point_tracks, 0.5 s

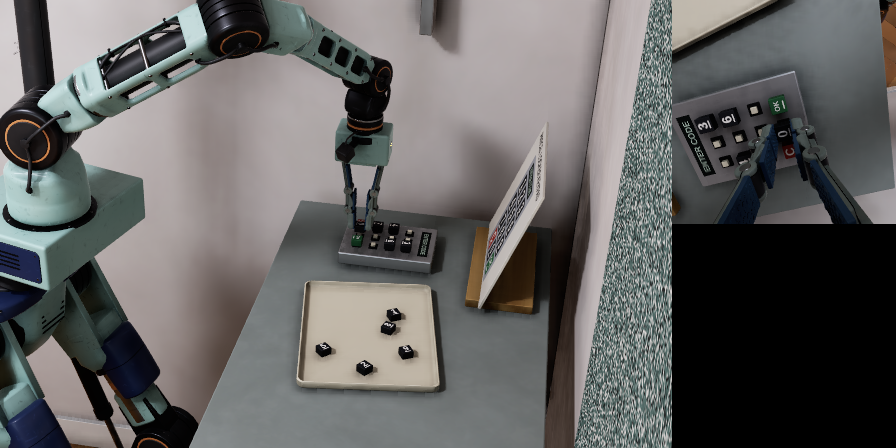R 45 -13 2052, -3 87 50, -98 -11 14, 18. Base. Camera 1067, 3 -87 -49
0: (362.4, 157.2, 1.992)
1: (369.9, 217.0, 2.049)
2: (349.5, 214.7, 2.054)
base: (0.000, 0.000, 0.000)

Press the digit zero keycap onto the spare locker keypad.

0: (361.7, 164.3, 2.000)
1: (364.4, 223.1, 2.059)
2: (353.7, 221.9, 2.062)
